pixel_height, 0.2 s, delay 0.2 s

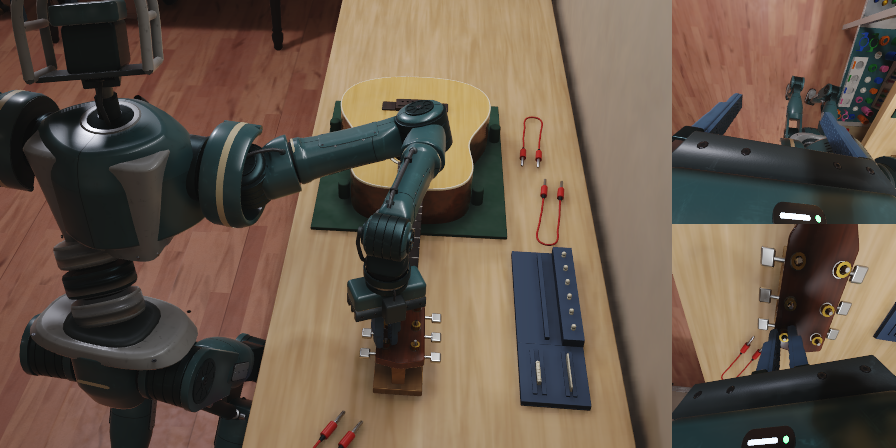R 54 1007 913, 0 100 0, 96 0 28, 12. L -590 775 1560, 0 100 0, 96 0 -28, 110. Base. Camera 1119, -2 65 76, 100 2 0

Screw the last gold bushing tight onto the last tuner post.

R385336112500500500515 L047019344 B500500500
